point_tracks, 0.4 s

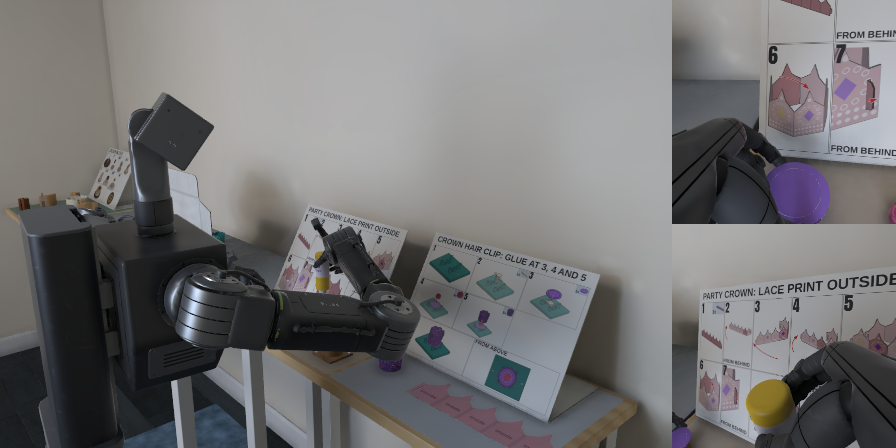R -31 96 1452, -59 46 67, 66 -21 72, 30, tips 13 17 104, 17 60 106, 3 60 105, -11 55 102, -23 56 92. L -216 203 1673, 56 83 -1, -37 25 -89, 35, tips 12 -7 104, 13 -71 105, 5 -37 58, -8 -35 52, -18 -34 47. Base. Camera 662, -2 -97 -26
0: (351.6, 240.4, 1.372)
1: (315.5, 264.2, 1.434)
2: (329.1, 259.1, 1.470)
3: (0.013, 0.017, 0.104)
4: (0.017, 0.060, 0.106)
5: (0.003, 0.060, 0.105)
6: (-0.011, 0.055, 0.102)
7: (-0.023, 0.056, 0.092)
10: (235.9, 259.4, 1.674)
11: (254.6, 297.5, 1.649)
12: (263.9, 290.7, 1.697)
13: (0.012, -0.007, 0.104)
14: (0.013, -0.071, 0.105)
15: (0.005, -0.037, 0.058)
16: (-0.008, -0.035, 0.052)
17: (-0.018, -0.034, 0.047)
base: (0.000, 0.000, 0.000)

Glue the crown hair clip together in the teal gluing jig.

0: (351.7, 240.4, 1.372)
1: (317.7, 263.4, 1.439)
2: (327.2, 259.8, 1.465)
3: (0.014, 0.029, 0.102)
4: (0.018, 0.053, 0.104)
5: (0.003, 0.056, 0.104)
6: (-0.010, 0.053, 0.101)
7: (-0.023, 0.057, 0.092)
10: (251.6, 264.7, 1.595)
11: (270.9, 304.5, 1.571)
12: (279.0, 299.4, 1.605)
13: (0.013, -0.010, 0.104)
14: (0.012, -0.068, 0.105)
15: (0.005, -0.037, 0.059)
16: (-0.008, -0.034, 0.052)
